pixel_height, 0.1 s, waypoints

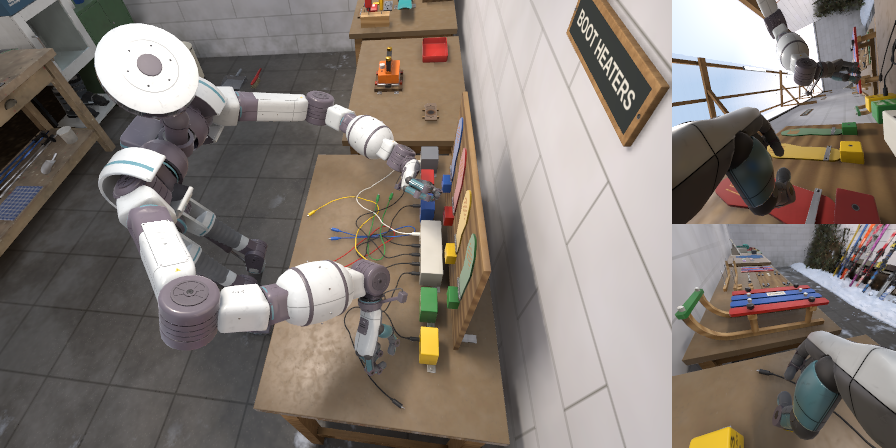R 26 1039 334, 43 88 -23, -64 11 -76, 11, tips 24 36 133, 26 80 135, 8 55 93. L 217 871 769, 72 6 -70, 55 57 61, 11, tips 24 -36 133, 26 -80 136, 9 -54 93. Base. Camera 1127, -9 78 62, 99 11 0

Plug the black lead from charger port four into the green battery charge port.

R383386056490516507501t500500500i500499500m500500500 L436197255500499500499i500500500m500500499 B500500500
